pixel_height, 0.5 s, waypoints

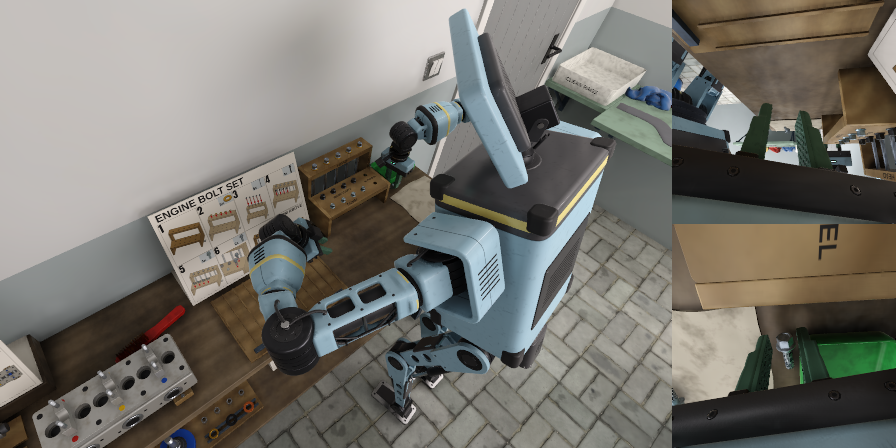R 269 960 1027, 0 100 1, -76 0 65, 28. L 29 893 675, 58 72 37, -38 -16 91, 26. Base. Camera 1002, 5 76 65, 100 -7 0

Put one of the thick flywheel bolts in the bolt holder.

R391185020499500500476 L324244108500500500500 B500500500
